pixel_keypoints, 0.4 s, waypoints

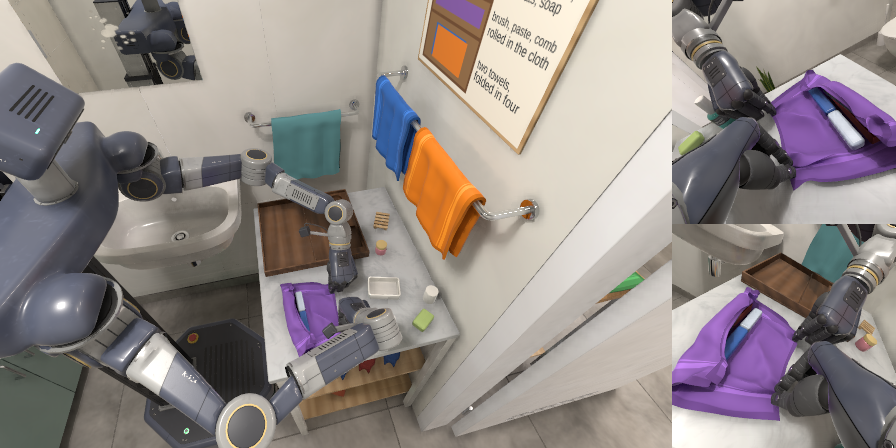R 17 279 872, -19 69 70, -22 -72 66, 0, tips 16 36 126, 18 49 125, 6 45 63, -10 43 56, -22 42 51. L -12 193 951, -19 70 69, -28 -71 64, 0, tips 16 -39 126, 17 -53 126, 6 -45 62, -10 -43 56, -22 -42 51. Base. Camera 850, -1 -67 -74

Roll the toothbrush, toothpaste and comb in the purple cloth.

R511613479505654480503640487t500513497i501494498m500500502r500500501l500500501 L499553481493585486494594485t499491497i500508497m500501504r499501503l501501502 B500500500
